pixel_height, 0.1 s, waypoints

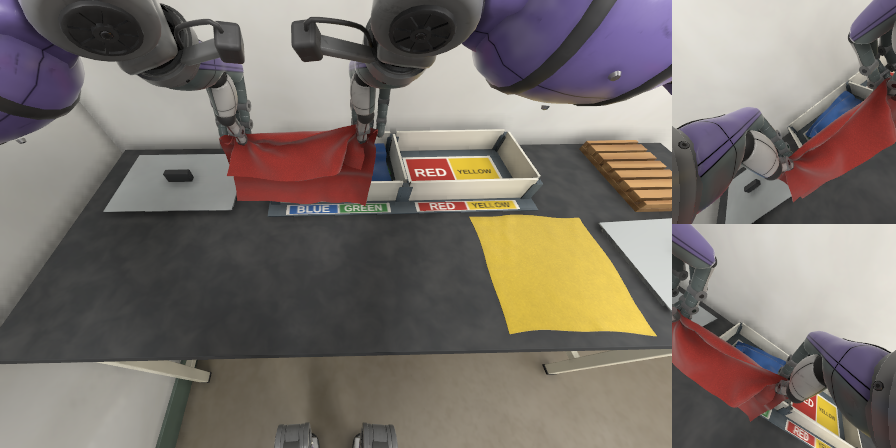R 38 231 334, 0 100 4, -5 -4 100, 0, tips 16 41 124, 21 52 126, 4 50 125, -13 47 122. L -140 231 331, 0 100 4, -4 4 -100, 0, tips 16 -40 123, 22 -52 126, 7 -52 125, -12 -47 122. Base. Head 0 54. Camera 471, 0 81 58, 100 0 0

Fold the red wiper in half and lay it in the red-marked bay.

R361129242500500500500t505534482i497476488m501491495r500500500 L240130242500501500500t503466482i497523489m498511494r500499500 B500500500 E499499
